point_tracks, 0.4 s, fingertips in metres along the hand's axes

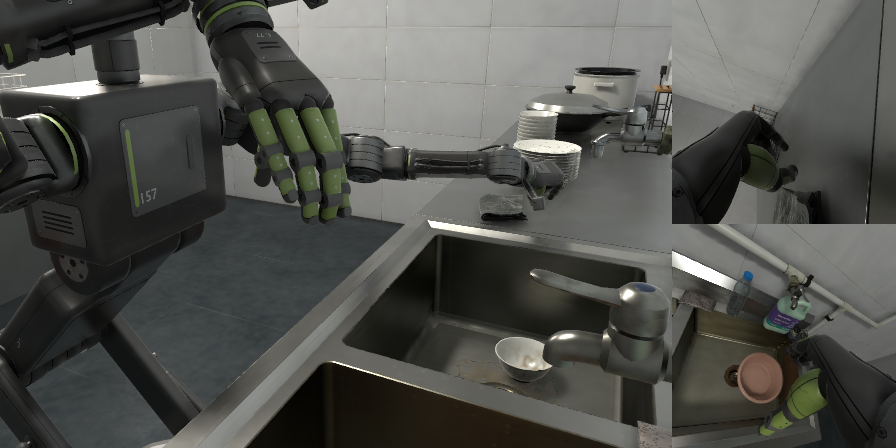R -35 -32 479, 1 93 36, 61 28 -74, 96, tips 15 -12 123, 21 106 124, 4 106 125, -13 107 122, -28 104 102. L 489 -58 1262, 22 50 84, -90 44 -2, 12, tips 15 -28 125, 15 -66 126, 6 -44 74, -10 -41 66, -21 -39 59. Camera 1248, -1 -93 -35
0: (290.1, 46.5, 0.436)
1: (262.0, 174.1, 0.522)
2: (335.1, 203.8, 0.436)
3 thumb: (0.015, -0.012, 0.123)
4 index: (0.021, 0.106, 0.124)
5 middle: (0.004, 0.106, 0.125)
6 ring: (-0.013, 0.107, 0.122)
7 little: (-0.028, 0.104, 0.102)
10: (548.1, 168.6, 1.162)
11: (536.5, 201.2, 1.262)
12: (548.6, 195.2, 1.263)
13 thumb: (0.015, -0.028, 0.125)
14 index: (0.015, -0.066, 0.126)
15 middle: (0.006, -0.044, 0.074)
16 ring: (-0.010, -0.041, 0.066)
17 little: (-0.021, -0.039, 0.059)

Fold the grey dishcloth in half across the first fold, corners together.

0: (289.2, 45.7, 0.437)
1: (261.4, 173.3, 0.523)
2: (334.3, 202.6, 0.437)
10: (531.6, 153.5, 1.177)
11: (527.1, 196.0, 1.256)
12: (537.4, 193.3, 1.254)
13 thumb: (0.015, -0.031, 0.125)
14 index: (0.015, -0.062, 0.126)
16 ring: (-0.010, -0.040, 0.066)
17 little: (-0.021, -0.039, 0.060)
